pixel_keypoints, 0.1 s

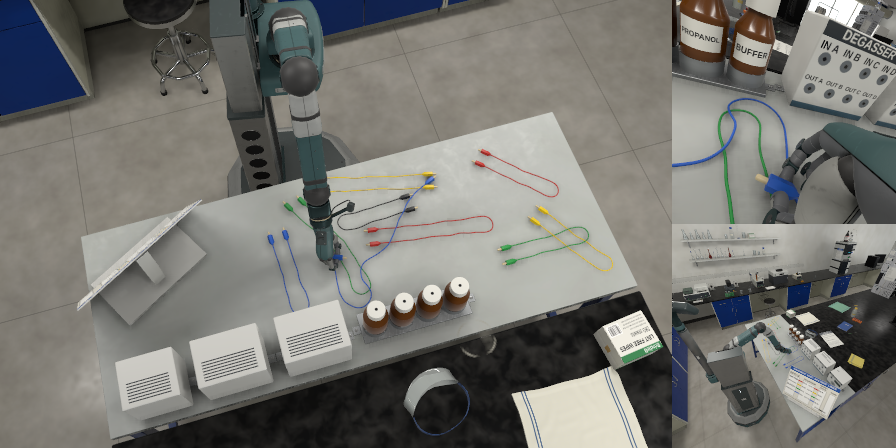R 3 105 2081, 34 44 83, -23 90 -37, 2, tips 18 34 106, 21 57 108, 7 46 63. Base. Camera 1943, -3 -41 -91

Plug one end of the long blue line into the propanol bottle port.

R494529500508551499507557501t502509496i500491495m500500500 B500500500
